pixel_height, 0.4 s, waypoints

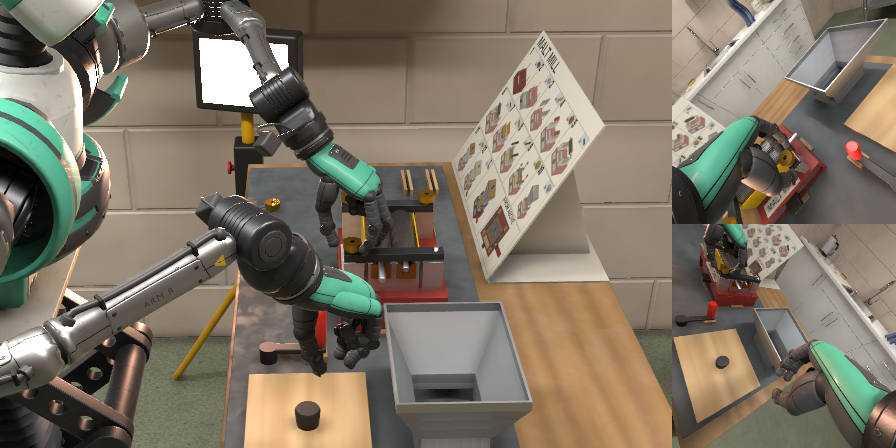R -2 656 884, 0 100 0, 80 0 60, 18, tips 15 31 124, 23 63 125, 6 64 125, -10 40 66, -21 39 60. L 21 710 1225, -1 100 -2, -96 0 29, 31, tips 15 -24 124, 23 -69 125, 6 -70 125, -10 -40 66, -21 -39 60. Base. Camera 858, 0 49 87, 100 0 0

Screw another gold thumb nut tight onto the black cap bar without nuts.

R332357203500500500501t500501500r500500500l499500500 L350240148501390502492t500496500i500503500m500505500r500500500l500500500 B500500500
